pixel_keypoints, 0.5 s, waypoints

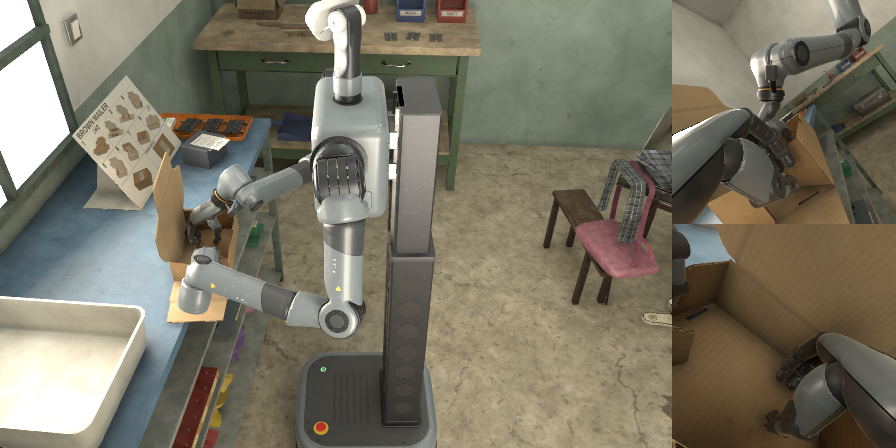R -376 49 1789, 1 80 61, -100 4 -3, 35, tips 17 20 124, 26 72 124, 6 72 125, -15 73 121. L -323 116 1650, -2 26 97, 7 96 -26, 10, tips 17 -33 124, 25 -58 124, 6 -60 125, -14 -61 121. Base. Camera 1981, -2 -79 -61

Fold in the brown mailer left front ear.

R366481506383530506361531506t505499501i500500500m500501499r500500500 L375543517383562518383541517t500500500i500498501m500499500r500500500 B500500500
